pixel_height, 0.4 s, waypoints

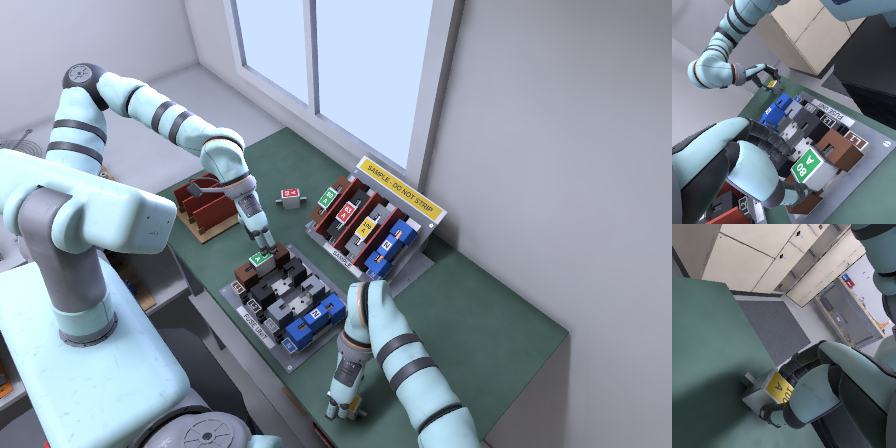R 16 768 253, 0 100 0, -51 0 -86, 27, tips 12 17 105, 18 56 106, 3 57 105. L -163 698 552, 1 100 1, -63 0 78, 38, tips 12 -14 104, 17 -65 105, 3 -65 105. Base. Camera 803, 0 76 66, 100 0 0

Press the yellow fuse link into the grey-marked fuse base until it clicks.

R346399047500500500482t503530490i499484494m500491497 L264210121507524496499t500501500i500501500m500501500 B500500500
